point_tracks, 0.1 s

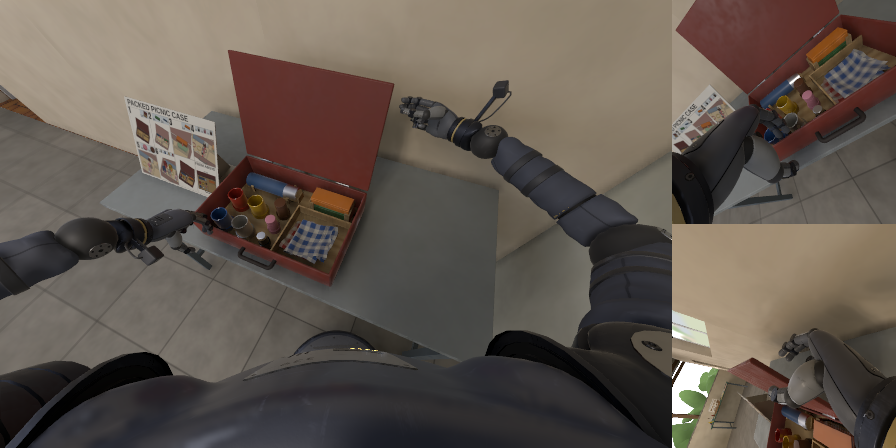R 186 -311 597, -97 -22 8, 21 -66 72, 50, tips 15 14 124, 24 79 126, 7 79 125, -10 40 66, -21 39 60. L -367 41 598, 3 49 87, -39 81 -44, 46, tips 15 -16 124, 24 -78 125, 6 -78 125, -10 -40 66, -21 -39 60. Base. Head -3 58. Camera 727, 0 -53 -85
0: (450.4, 114.4, 0.587)
1: (404.9, 110.3, 0.571)
2: (404.5, 102.6, 0.622)
3: (0.015, 0.014, 0.124)
4: (0.024, 0.079, 0.126)
5: (0.007, 0.079, 0.125)
6: (-0.010, 0.040, 0.066)
7: (-0.021, 0.039, 0.060)
10: (167.3, 215.0, 0.494)
11: (189.3, 249.0, 0.584)
12: (205.8, 228.2, 0.613)
13: (0.015, -0.016, 0.124)
14: (0.024, -0.078, 0.125)
15: (0.006, -0.078, 0.125)
16: (-0.010, -0.040, 0.066)
17: (-0.021, -0.039, 0.060)
base: (0.000, 0.000, 0.000)
head: (-0.053, 1.013)

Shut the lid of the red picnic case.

0: (450.4, 114.5, 0.587)
1: (405.0, 110.1, 0.574)
2: (404.6, 103.0, 0.620)
3: (0.015, 0.019, 0.124)
4: (0.024, 0.075, 0.126)
5: (0.007, 0.075, 0.125)
7: (-0.021, 0.039, 0.059)
10: (167.4, 215.0, 0.494)
11: (189.3, 249.0, 0.584)
12: (205.8, 228.2, 0.613)
14: (0.024, -0.077, 0.125)
17: (-0.021, -0.039, 0.059)
head: (-0.053, 1.011)
